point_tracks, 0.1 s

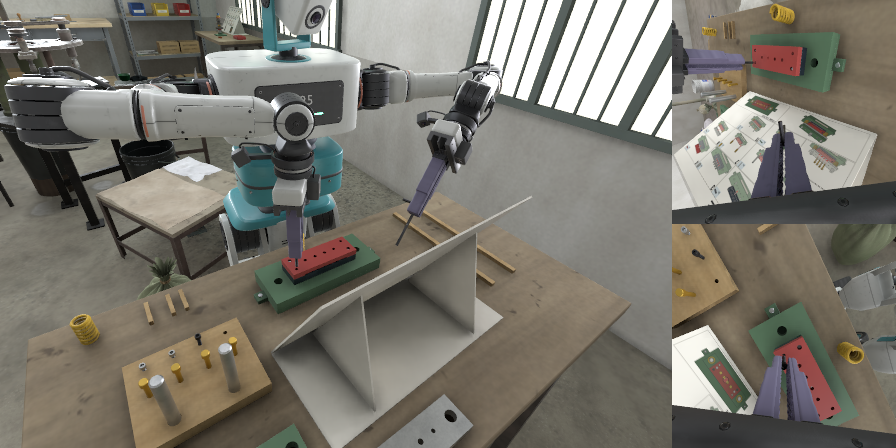R -78 49 667, -4 82 57, 5 -57 82, 8. L 161 -30 685, -47 88 -6, 41 27 87, 4. Base. Camera 539, 4 -82 -58
0: (293.2, 194.8, 0.598)
1: (293.9, 252.6, 0.655)
2: (296.0, 243.5, 0.679)
10: (441.7, 156.0, 0.692)
11: (416.1, 209.8, 0.696)
12: (413.5, 206.1, 0.675)
base: (0.000, 0.000, 0.000)

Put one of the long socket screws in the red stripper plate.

0: (293.1, 195.3, 0.599)
1: (294.2, 251.7, 0.659)
2: (295.8, 245.1, 0.676)
10: (441.7, 156.0, 0.692)
11: (415.8, 209.5, 0.694)
12: (413.7, 206.4, 0.676)
